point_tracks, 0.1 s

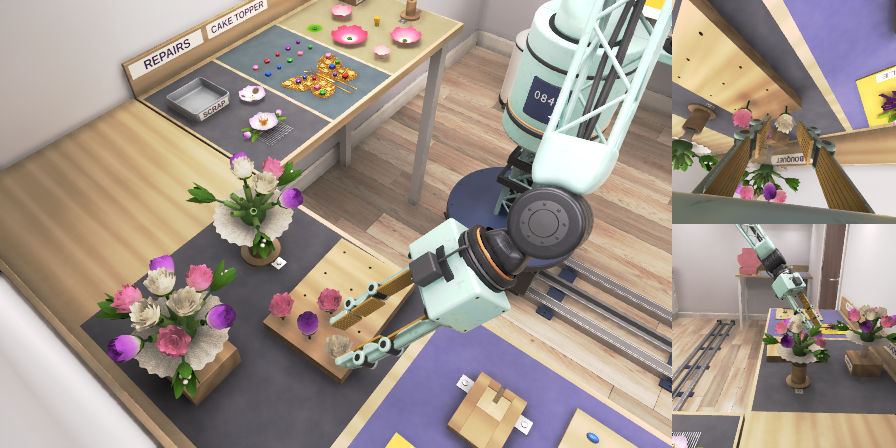R 22 175 739, -69 53 50, 13 77 -63, 53. Camera 778, -1 -64 -77
0: (409.3, 302.1, 0.680)
1: (346.0, 315.6, 0.762)
2: (353.2, 359.2, 0.716)

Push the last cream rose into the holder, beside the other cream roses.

0: (403.1, 305.6, 0.686)
1: (342.1, 329.2, 0.756)
2: (345.8, 351.3, 0.733)
